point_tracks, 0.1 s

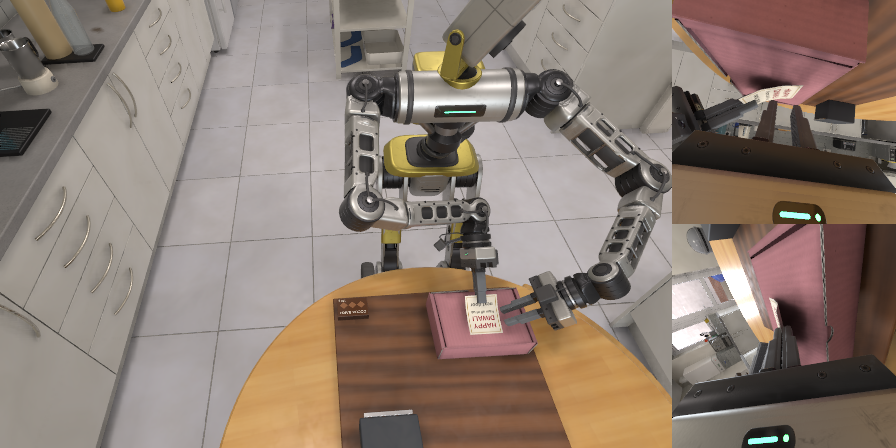R 345 176 931, 6 100 -7, 0 7 100, 0. L 392 207 887, -76 45 47, 4 76 -65, 20. Base. Camera 1702, -3 -63 -78
0: (475.3, 246.6, 0.939)
1: (481.3, 297.4, 0.921)
2: (478.2, 296.4, 0.941)
10: (562.3, 295.2, 0.831)
11: (510.7, 322.5, 0.873)
12: (504.7, 306.3, 0.900)
base: (0.000, 0.000, 0.000)

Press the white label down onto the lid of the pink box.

0: (473.8, 248.3, 0.951)
1: (479.7, 298.5, 0.932)
2: (476.6, 297.5, 0.952)
10: (546.9, 297.3, 0.839)
11: (496.5, 324.2, 0.881)
12: (491.0, 308.1, 0.908)
